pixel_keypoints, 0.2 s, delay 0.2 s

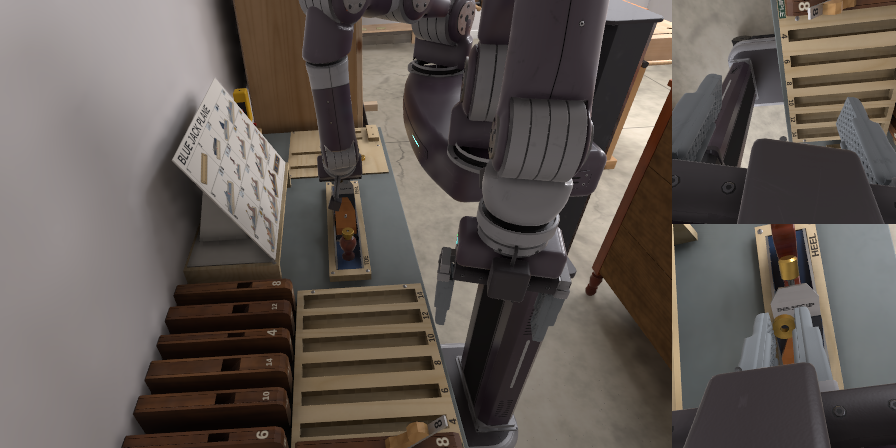R 9 -112 1047, 1 12 99, 100 -7 0, 18. L 173 105 490, 4 78 63, -97 -12 22, 94. Base. Camera 716, -5 -78 -62

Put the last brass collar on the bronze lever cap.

R509455498502469498514468498 L673517500 B500500500
